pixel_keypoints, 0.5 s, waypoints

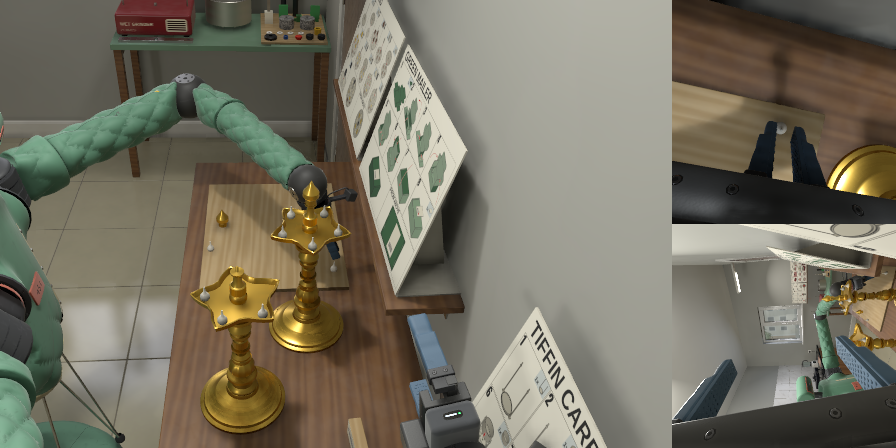R 94 152 733, -19 -64 74, 9 74 67, 110. L -4 65 1610, 29 75 60, 10 60 -79, 17. Camera 1087, 5 -80 -59

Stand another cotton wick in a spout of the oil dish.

R618846500 L482499513497561512496546512
